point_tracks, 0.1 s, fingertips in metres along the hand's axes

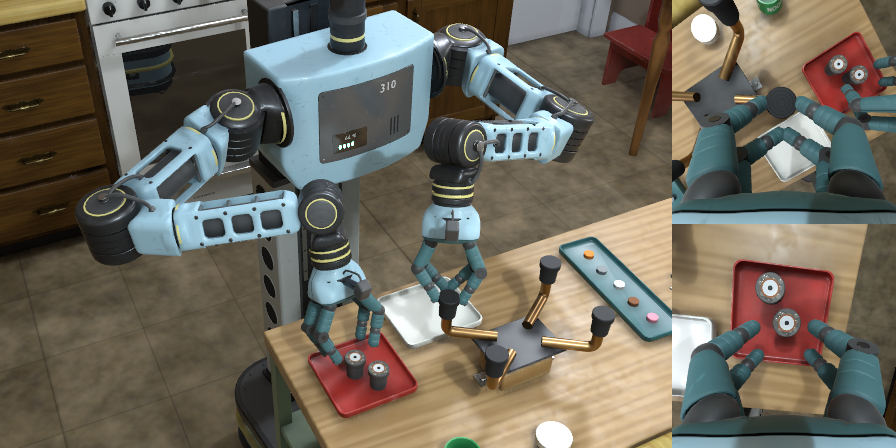R 19 180 1248, 18 93 32, -85 32 -43, 48, tips 19 -32 131, 19 32 131, -19 32 131, -19 -32 131. L 164 98 1222, -2 97 25, -99 -5 12, 24, tips 19 17 129, 19 -23 131, -19 -5 126, -19 4 125. Base. Camera 957, -1 -79 -62
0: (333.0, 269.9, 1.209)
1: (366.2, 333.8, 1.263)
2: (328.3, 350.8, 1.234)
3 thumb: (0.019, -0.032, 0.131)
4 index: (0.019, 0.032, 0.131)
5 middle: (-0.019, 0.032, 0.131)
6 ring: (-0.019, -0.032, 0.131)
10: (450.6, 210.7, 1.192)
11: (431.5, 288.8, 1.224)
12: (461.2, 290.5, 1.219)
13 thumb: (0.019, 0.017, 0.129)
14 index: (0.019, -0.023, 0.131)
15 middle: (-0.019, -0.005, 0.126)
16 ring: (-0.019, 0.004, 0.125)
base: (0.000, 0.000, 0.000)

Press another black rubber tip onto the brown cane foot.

0: (333.1, 270.6, 1.209)
1: (366.3, 334.5, 1.262)
2: (328.6, 351.6, 1.233)
5 middle: (-0.019, 0.031, 0.131)
10: (450.5, 210.4, 1.189)
11: (435.8, 288.3, 1.223)
12: (455.5, 289.6, 1.220)
13 thumb: (0.019, -0.007, 0.118)
14 index: (0.019, 0.019, 0.108)
15 middle: (-0.019, 0.015, 0.113)
16 ring: (-0.019, -0.016, 0.112)
